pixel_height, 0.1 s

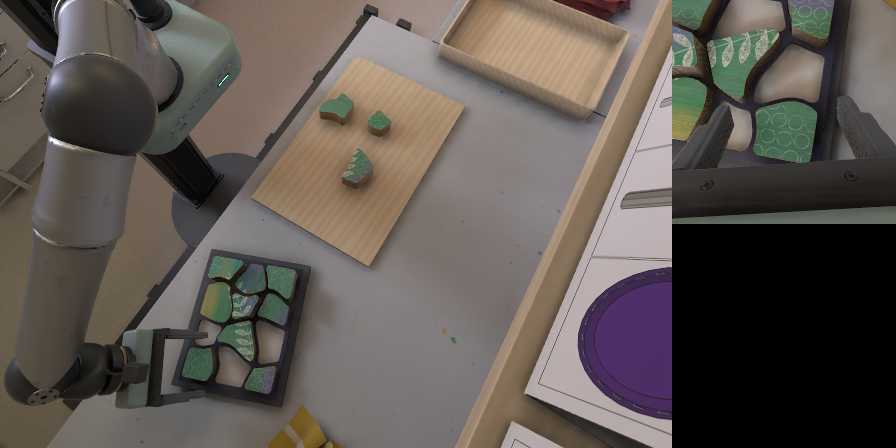R -259 701 -11, 62 79 4, 6 0 -100, 85. Camera 758, -3 94 33, 100 3 0

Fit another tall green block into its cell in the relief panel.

R200352084500506502500
